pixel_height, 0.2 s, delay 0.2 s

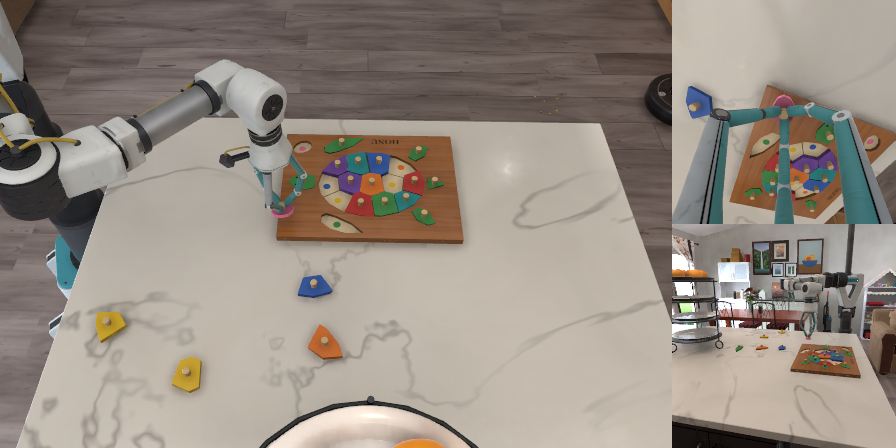R -118 936 752, 6 100 2, 18 -3 98, 7, tips 0 -10 197, 8 5 198, -8 5 198. Base. Camera 1013, 0 80 60, 100 0 0

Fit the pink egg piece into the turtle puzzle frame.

R294154076503481495531t500526489i466479480m534479480 B500500500
